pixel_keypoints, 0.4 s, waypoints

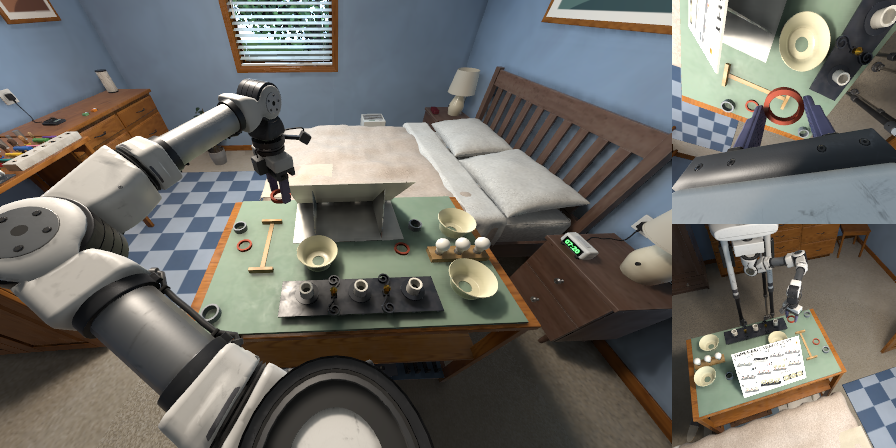R -148 -83 593, 0 70 71, 64 55 -54, 53. Base. Head 0 45. Camera 658, 0 -71 -71

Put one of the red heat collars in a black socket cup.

R447450393449499406463521409 B500500500
